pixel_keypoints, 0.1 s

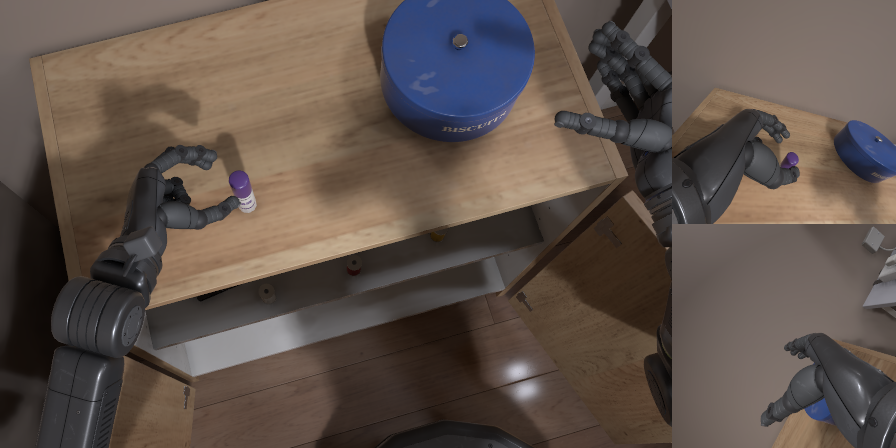R 253 -148 749, -86 -52 2, 49 -80 35, 96, tips 15 -12 123, 21 106 124, 4 106 125, -13 107 122, -28 104 102. L -142 -50 886, 72 -25 65, 51 82 -25, 46, tips 15 -16 125, 24 -77 126, 7 -77 125, -10 -40 66, -22 -40 59. Camera 1306, 0 -29 -96

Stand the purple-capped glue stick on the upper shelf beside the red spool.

R851371500728344500771218500 L299473519399468519376409517t500497500i500502500m500501500r500499500l501501500
